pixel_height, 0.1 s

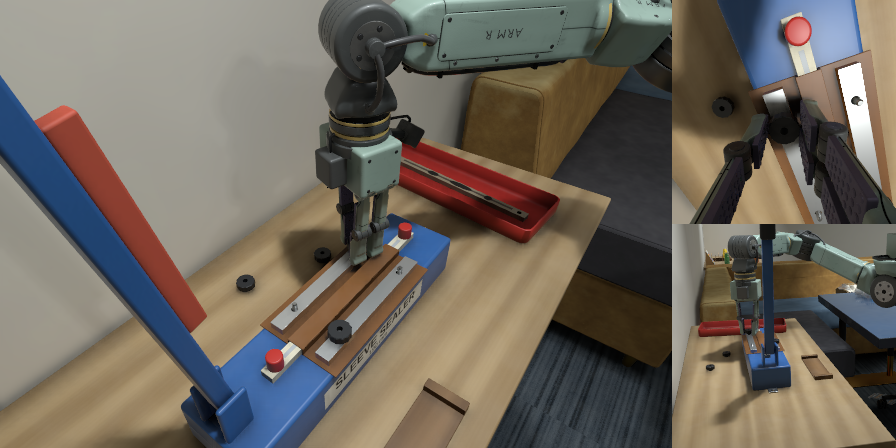R 21 369 422, 0 100 -1, 54 -1 -84, 27. Base. Camera 461, -1 63 77, 100 2 0

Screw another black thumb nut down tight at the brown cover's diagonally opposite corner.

R357237092501505500512 B500500500
